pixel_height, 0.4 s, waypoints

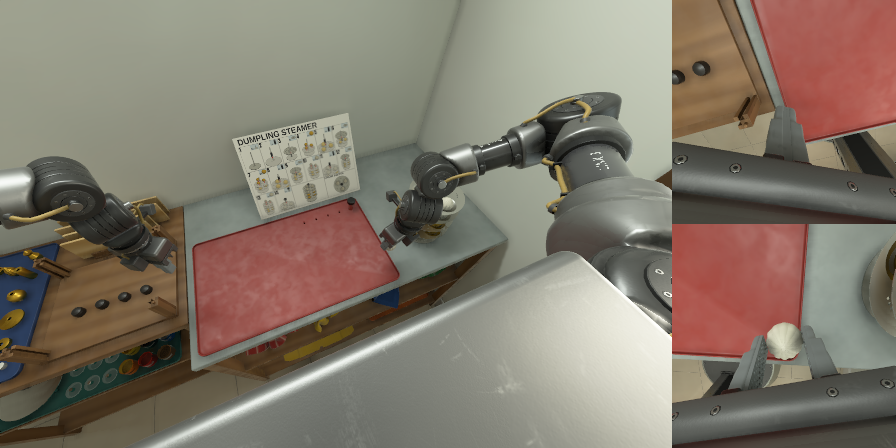R 163 618 377, -12 98 16, 80 0 60, 39. L -423 559 264, 0 100 0, 99 0 -14, 0. Base. Head -22 54. Camera 746, 0 81 58, 100 0 0

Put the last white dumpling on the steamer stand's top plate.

R415189244500500500495 L168267187500500500501 B500500500 E500500
